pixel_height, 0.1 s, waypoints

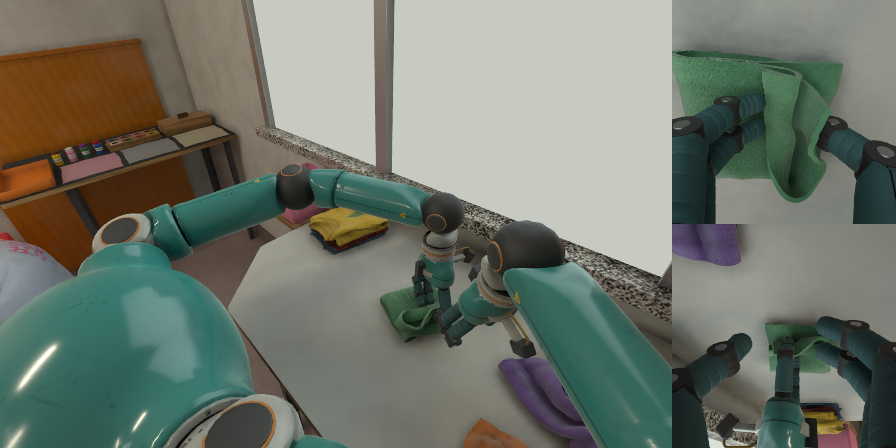R 189 470 367, 0 94 34, -96 10 -28, 50, tips 0 -34 145, 12 33 146, -12 33 146. L 159 560 492, 0 100 -1, 28 -1 -96, 29, tips 0 24 146, 12 -22 147, -12 -22 147. Base. Camera 598, -4 56 83, 100 8 0

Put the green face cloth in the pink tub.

R471325128500499500499t500500500i500500500m500500500 L431306038499500500506t500503500i500497500m500497500 B500500500
